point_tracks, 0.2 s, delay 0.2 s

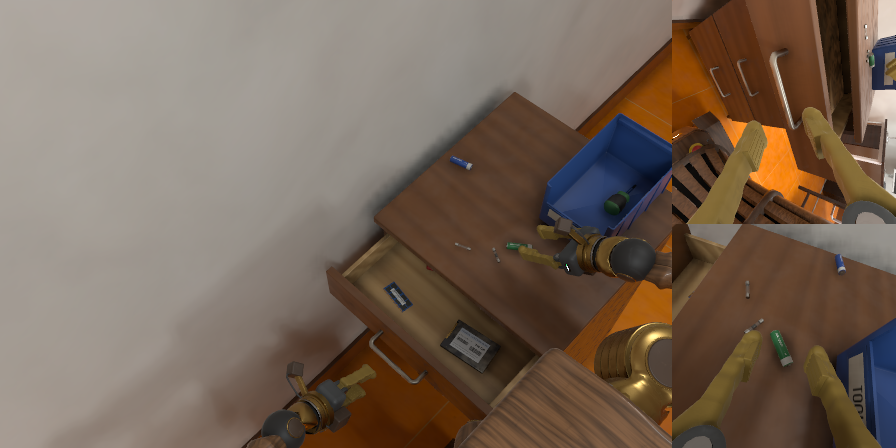R 381 36 1389, -54 -11 83, 67 -65 35, 44. L 46 294 1355, 63 -23 74, 34 -77 -53, 38. Camera 1403, -7 -51 -85
0: (588.2, 251.2, 1.289)
1: (525.9, 253.3, 1.378)
2: (545.5, 230.9, 1.400)
10: (317.8, 408.8, 1.267)
11: (365.6, 371.5, 1.340)
12: (354.3, 392.1, 1.371)

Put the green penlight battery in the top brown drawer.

0: (587.9, 251.8, 1.291)
1: (525.8, 254.2, 1.380)
2: (545.5, 231.6, 1.402)
10: (317.7, 408.8, 1.267)
11: (365.5, 371.5, 1.340)
12: (354.2, 392.1, 1.371)
